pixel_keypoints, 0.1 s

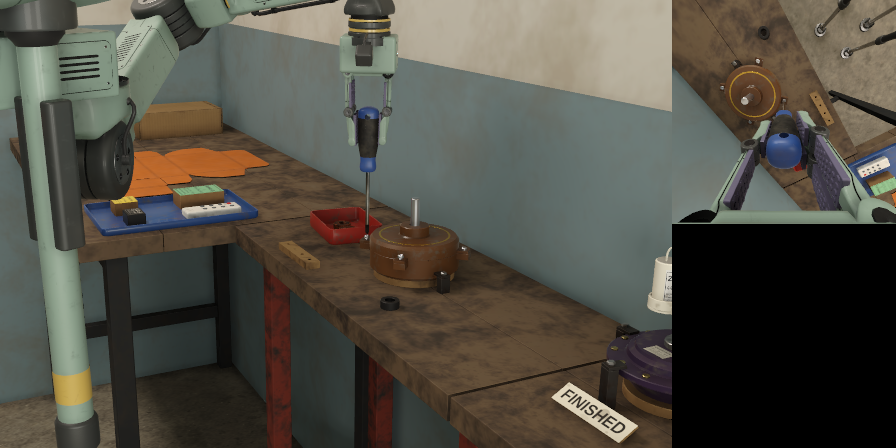R 50 -143 1390, 0 95 30, -99 -4 13, 31. Base. Camera 1282, 0 -96 -28

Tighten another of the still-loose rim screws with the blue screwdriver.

R533245500543360508519363492
